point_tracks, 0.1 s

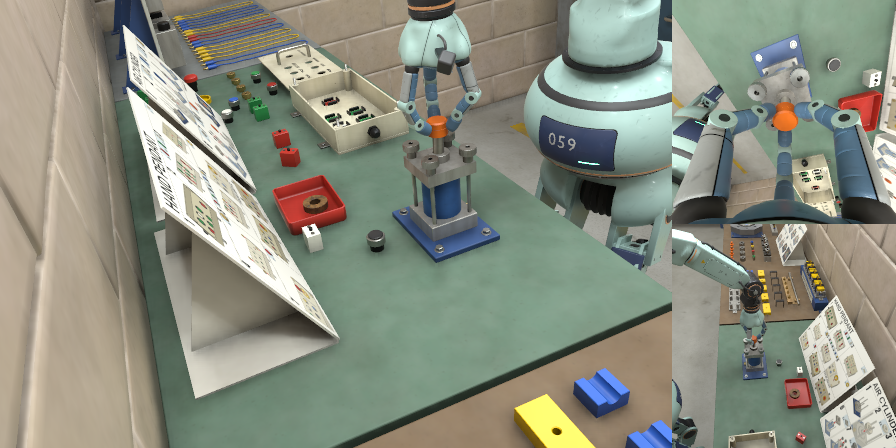R 145 -146 838, 15 82 55, -87 -15 46, 26, tips 0 -19 146, 19 11 145, -19 12 146. Base. Camera 546, -15 -82 -55
0: (432.2, 35.5, 0.772)
1: (453.0, 121.1, 0.828)
2: (421.7, 118.7, 0.849)
3: (0.000, -0.019, 0.146)
4: (0.019, 0.011, 0.145)
5: (-0.019, 0.012, 0.146)
base: (0.000, 0.000, 0.000)

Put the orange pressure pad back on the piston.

0: (432.1, 29.6, 0.768)
1: (456.1, 116.1, 0.822)
2: (418.7, 113.5, 0.847)
3: (0.000, -0.027, 0.146)
4: (0.024, 0.015, 0.145)
5: (-0.025, 0.015, 0.146)
